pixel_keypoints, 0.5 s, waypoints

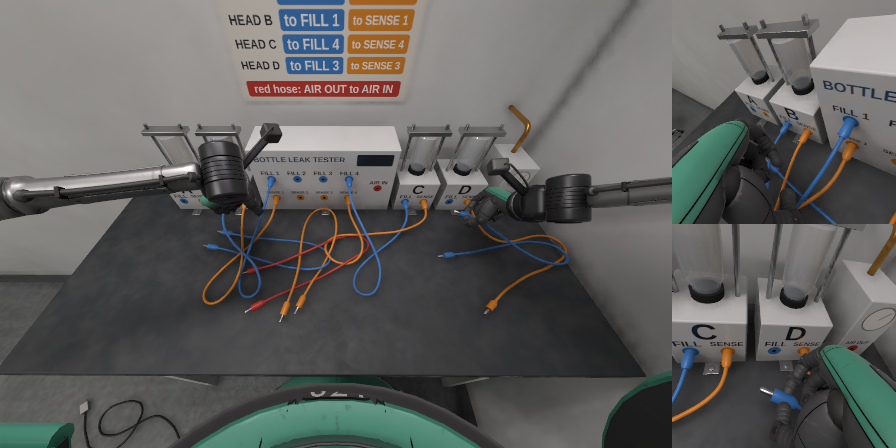R 312 -12 564, -37 51 78, 46 -63 63, 0, tips 18 37 105, 19 59 107, 6 45 63, -10 43 56, -22 42 51. L -192 -38 511, 15 44 89, 82 45 -36, 14, tips 17 -27 107, 17 -67 108, 6 -44 74, -10 -40 66, -21 -39 59. Base. Head 0 47. Camera 1352, 0 -63 -78

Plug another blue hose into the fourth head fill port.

R665469527618503544624499541t503520487i504480487m500500501r500500500l500500500 L380422501419479499407467503t500501500i500500500m500500500r500500500l500500500 B500500501
